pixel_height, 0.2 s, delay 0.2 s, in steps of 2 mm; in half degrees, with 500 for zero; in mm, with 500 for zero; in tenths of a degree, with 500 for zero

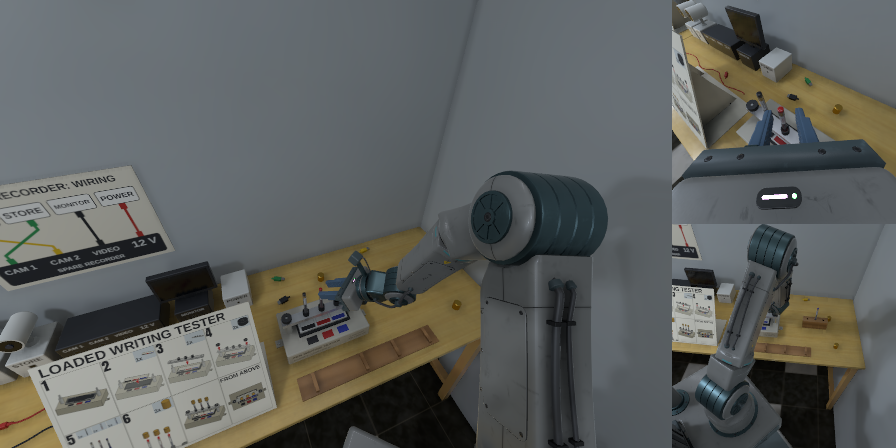R -24 614 471, -75 54 37, 44 0 90, 32. Base. Camera 1571, 0 63 78, 100 0 0

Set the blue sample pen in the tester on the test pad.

R353275488500515500500 B500500500
